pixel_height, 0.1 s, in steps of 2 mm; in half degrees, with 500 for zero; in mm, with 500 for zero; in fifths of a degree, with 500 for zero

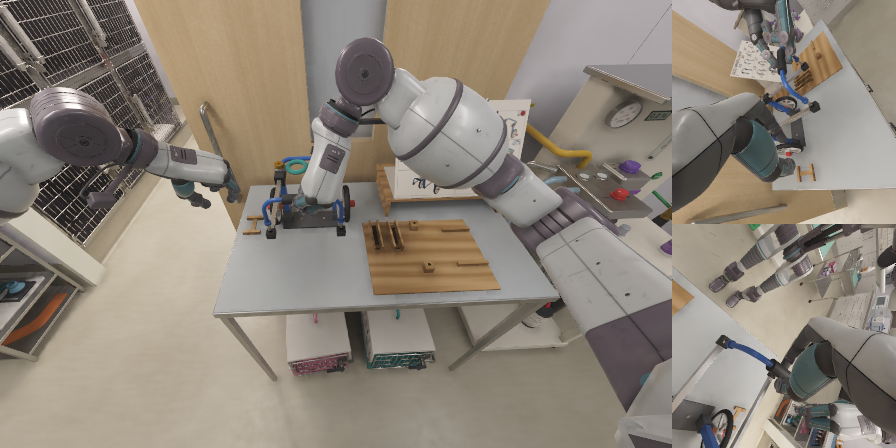R -69 342 393, -49 77 40, -14 38 -91, 6, tips 21 39 153, 24 76 154, 9 55 79. L -269 374 426, -13 94 32, -93 0 -38, 18, tips 21 -31 153, 23 -85 155, 8 -54 93. Head -3 47. Camera 1537, 0 73 68, 100 0 0

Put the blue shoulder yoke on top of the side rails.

R303199595499500501494t502519494i503481493m500500500 L217198581t500500500i500500500m500500500
